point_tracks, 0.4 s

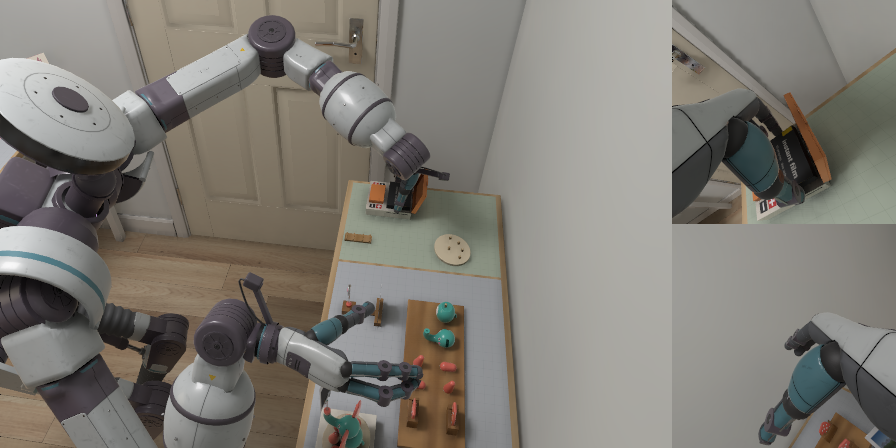R 79 184 880, 89 -16 43, 43 60 -68, 119, tips 21 -14 152, 30 130 154, 6 130 155. L 175 -89 1524, -12 66 75, -17 73 -67, 60, tips 21 -2 154, 21 -109 154, 9 -56 78. Base. Camera 1874, 0 -69 -73
0: (316.5, 361.2, 0.829)
1: (364.9, 309.5, 0.927)
2: (409.0, 375.1, 0.833)
3: (0.021, -0.014, 0.152)
4: (0.030, 0.130, 0.154)
5: (0.006, 0.130, 0.155)
10: (409.1, 157.4, 1.435)
11: (398.1, 200.7, 1.497)
12: (400.8, 180.3, 1.551)
13: (0.021, -0.002, 0.154)
14: (0.021, -0.109, 0.154)
15: (0.009, -0.056, 0.078)
base: (0.000, 0.000, 0.000)

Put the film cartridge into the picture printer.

0: (316.5, 361.2, 0.829)
1: (365.0, 309.5, 0.927)
2: (409.0, 375.2, 0.833)
10: (409.0, 158.1, 1.436)
11: (398.1, 201.5, 1.498)
12: (400.8, 180.7, 1.553)
13: (0.022, -0.001, 0.154)
14: (0.021, -0.111, 0.154)
15: (0.009, -0.056, 0.079)
